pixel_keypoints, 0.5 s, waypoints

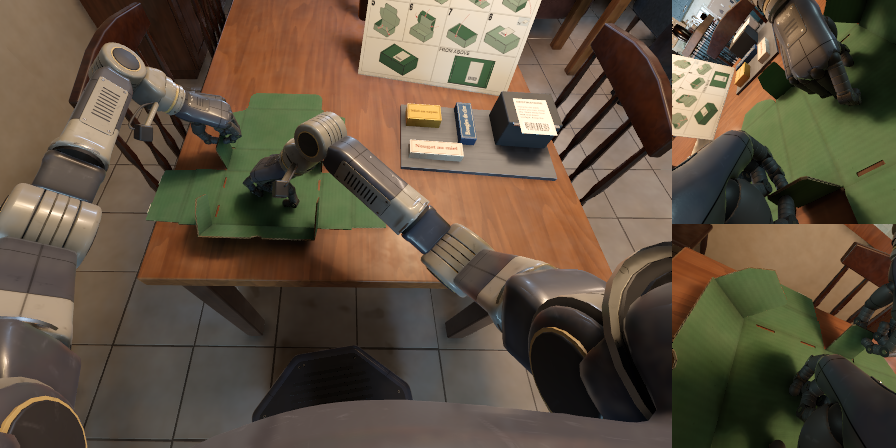R -139 -51 697, -2 57 82, -93 -32 20, 31, tips 15 15 107, 16 79 107, 6 44 74, -10 40 66, -21 39 60. L -256 -190 723, 1 33 94, -99 12 -4, 0, tips 17 -34 107, 19 -50 107, 7 -44 75, -10 -41 66, -22 -39 59. Base. Head -9 60. Camera 1340, 0 -50 -87

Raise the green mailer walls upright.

R430416523450477518429466520t497500501i499501502m500500500r500500500l500500500 L361339452380387464391385464t502486493i503513492m500500495r500500495l501499495 B500500500
